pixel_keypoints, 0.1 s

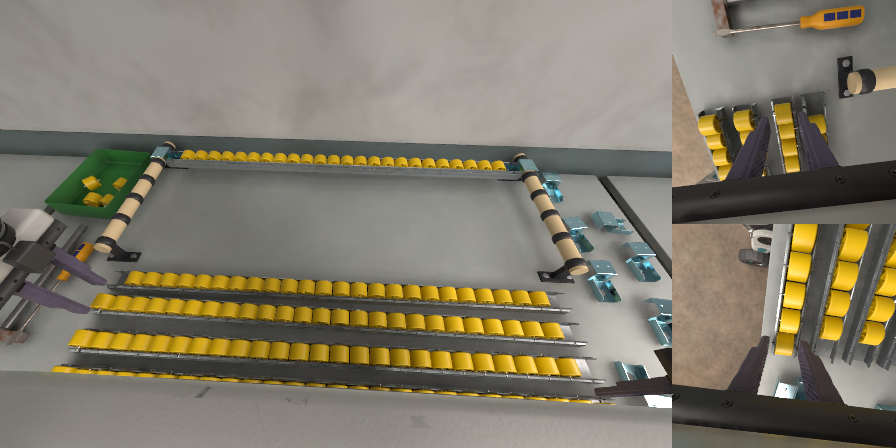R 421 282 391, 0 58 81, 5 -81 58, 42. L -441 124 466, 0 58 81, 6 -81 58, 40. Base. Head 3 54. Camera 524, 0 -58 -81

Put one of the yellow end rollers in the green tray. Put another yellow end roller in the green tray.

R865781500 L190559513264581510243630511 B500500500 E501500
